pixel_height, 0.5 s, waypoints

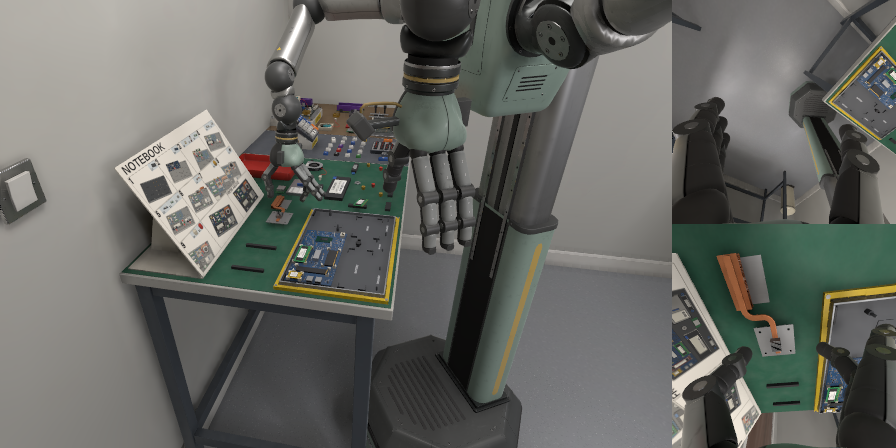R -136 548 1056, -4 99 -15, 97 0 -23, 75, tips 0 -47 145, 23 98 133, 0 46 147, -23 101 130. L 102 261 470, 0 100 0, -34 0 94, 126, tips 0 76 145, 23 -74 147, 0 -74 147, -23 -74 147. Base. Camera 620, 0 52 85, 100 0 0

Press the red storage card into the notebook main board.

R280168072489503502501t500500500i500504496m500501500r500501499 L415205360 B500500500
